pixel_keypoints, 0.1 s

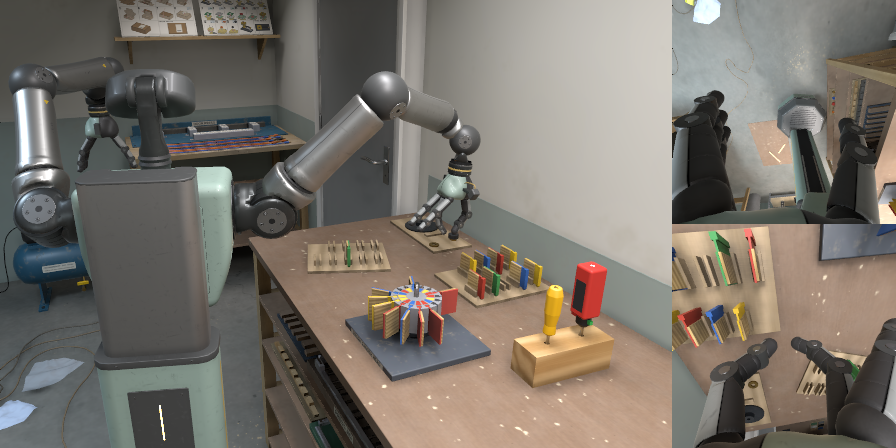R 300 11 1434, -10 95 30, -93 2 -38, 15, tips 0 -17 145, 23 103 129, 0 16 147, -23 103 129. L -694 -182 1654, 1 94 35, 99 -5 12, 126, tips 0 76 145, 23 -74 147, 0 -74 147, -23 -74 147. Base. Camera 678, -1 -94 -35

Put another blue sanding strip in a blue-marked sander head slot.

R620440499619506500606506498t500500500i500501499m500501500r500501499 L267350498298407499248410498
